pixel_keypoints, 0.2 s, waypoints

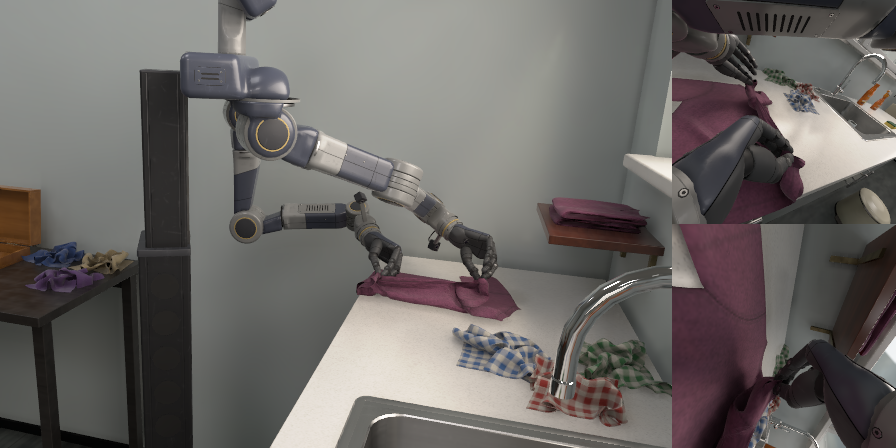R 344 124 1405, -3 72 -69, 100 5 1, 0, tips 16 38 125, 21 52 126, 8 50 125, -12 47 121, -28 49 109. L 104 118 1433, -29 67 -68, -95 -12 29, 0, tips 19 -47 121, 23 -60 127, 5 -55 126, -13 -48 122, -28 -49 109. Base. Camera 1442, 5 -97 -25

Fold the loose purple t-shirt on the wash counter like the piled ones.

R638525508643579507652580508t505542476i497475488m497490494r500500500l500501500 L552523503536572503544573503t501471482i496529487m500512494r500500500l500499500 B500500500
